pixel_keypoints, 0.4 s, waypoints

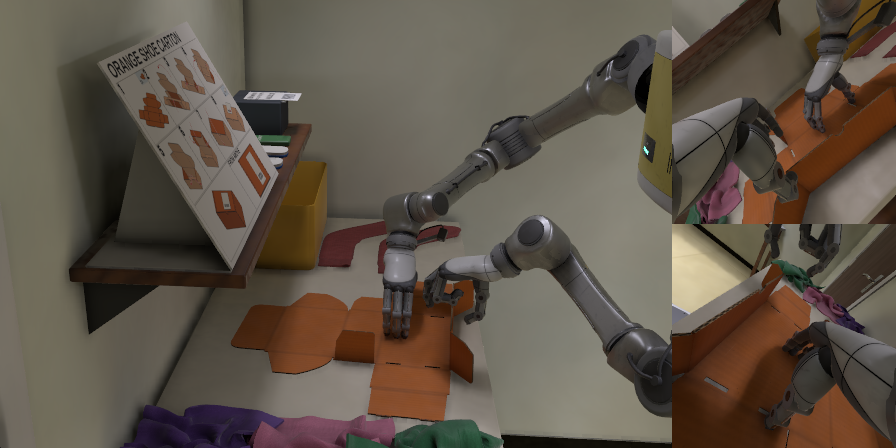R 141 202 1702, -3 94 33, -16 32 -93, 101, tips 9 -8 133, 25 108 135, 8 110 135, -11 109 131. L 213 165 1523, -25 87 42, 91 35 -20, 40, tips 13 -11 127, 16 -88 128, 7 -47 80, -10 -44 71. Base. Camera 803, 1 -94 -35

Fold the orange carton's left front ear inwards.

R567576502567635500563671510t501509502i500500500m494505502r500500500 L676573471670665472641649471t500497500r500500500 B500500500
